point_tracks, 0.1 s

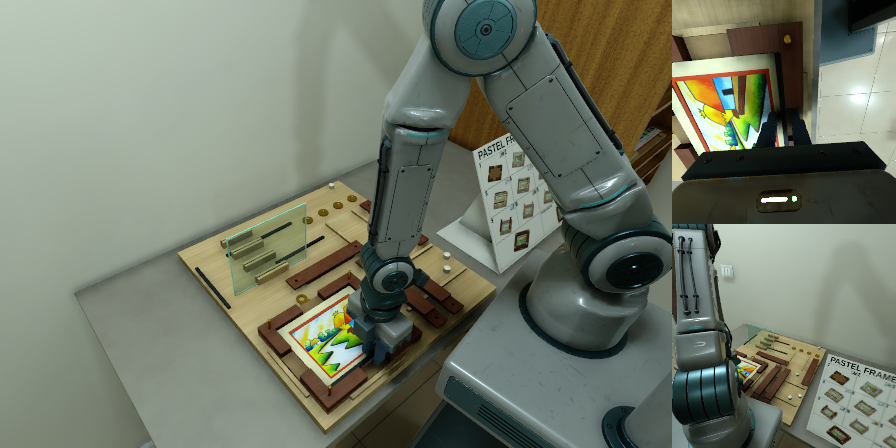R 69 233 798, -4 78 63, 66 49 -57, 20. Base. Camera 731, 4 -77 -63
0: (379.0, 307.5, 0.723)
1: (364.9, 343.4, 0.810)
2: (380.2, 357.7, 0.787)
base: (0.000, 0.000, 0.000)

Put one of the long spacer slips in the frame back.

0: (378.6, 307.6, 0.723)
1: (363.9, 342.8, 0.811)
2: (380.9, 358.6, 0.786)
